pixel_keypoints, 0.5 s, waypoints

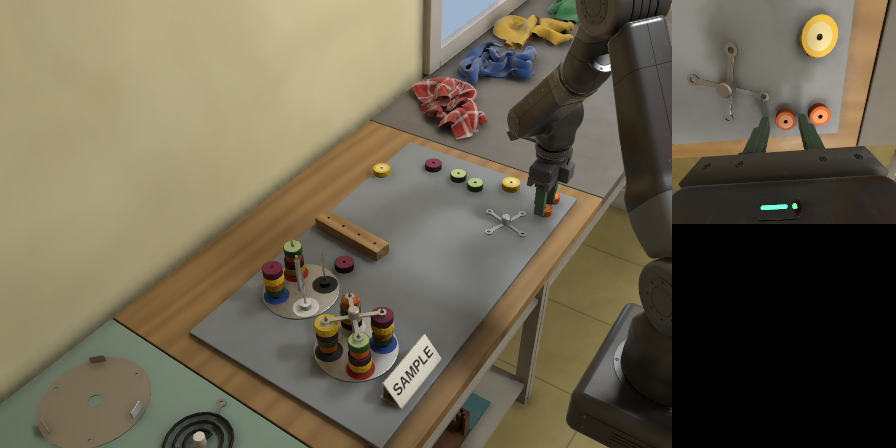R 443 -43 1505, 6 77 63, 60 -53 59, 41. Base. Camera 983, -6 -77 -63

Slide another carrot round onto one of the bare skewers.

R712405505701482509709467502 B500500500
